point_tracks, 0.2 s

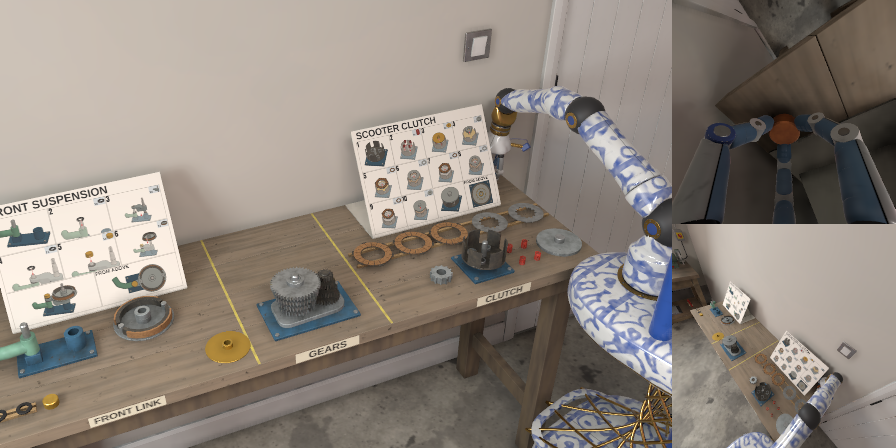R 473 -155 2247, -12 81 57, -63 39 -67, 29, tips 0 -22 146, 20 11 146, -20 12 146. Base. Camera 1162, -2 -83 -56
0: (496.0, 139.3, 2.178)
1: (490.4, 170.5, 2.263)
2: (482.8, 175.8, 2.230)
3: (0.000, -0.022, 0.146)
4: (0.020, 0.011, 0.146)
5: (-0.020, 0.012, 0.146)
base: (0.000, 0.000, 0.000)

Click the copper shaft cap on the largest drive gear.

0: (501.5, 133.2, 2.166)
1: (494.3, 165.4, 2.247)
2: (489.0, 169.1, 2.224)
3: (0.000, 0.001, 0.135)
4: (-0.008, -0.004, 0.128)
5: (0.007, -0.005, 0.129)
